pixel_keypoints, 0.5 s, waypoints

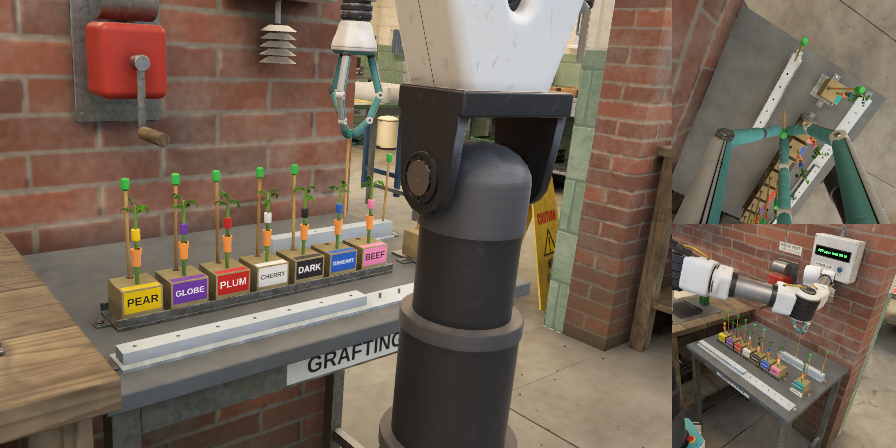R 26 -178 1240, -5 96 27, 60 25 -76, 7, tips 0 -10 199, 8 5 199, -9 5 199. Camera 401, 5 -96 -27

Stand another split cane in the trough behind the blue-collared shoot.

R487263415480366415487368418t500507498i490494496m512494496
